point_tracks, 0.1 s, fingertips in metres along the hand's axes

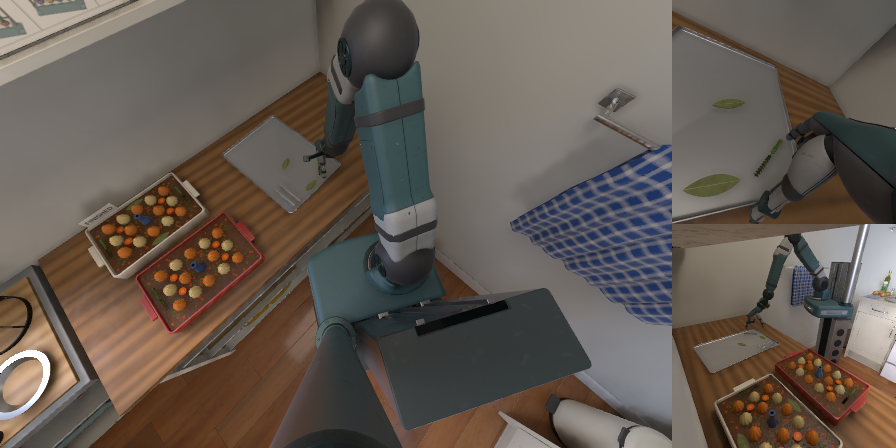R -58 -236 869, -9 46 88, -21 -88 43, 71, tips 15 -12 123, 15 105 124, 6 44 74. Base. Camera 790, 0 -36 -93
0: (321.2, 137.7, 0.763)
1: (322.1, 171.4, 0.850)
2: (317.9, 153.5, 0.889)
3 thumb: (0.015, -0.012, 0.123)
4 index: (0.015, 0.105, 0.124)
5 middle: (0.006, 0.044, 0.074)
base: (0.000, 0.000, 0.000)

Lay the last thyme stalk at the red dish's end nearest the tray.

0: (322.0, 135.7, 0.767)
1: (319.4, 168.4, 0.858)
2: (317.0, 149.6, 0.893)
base: (0.000, 0.000, 0.001)
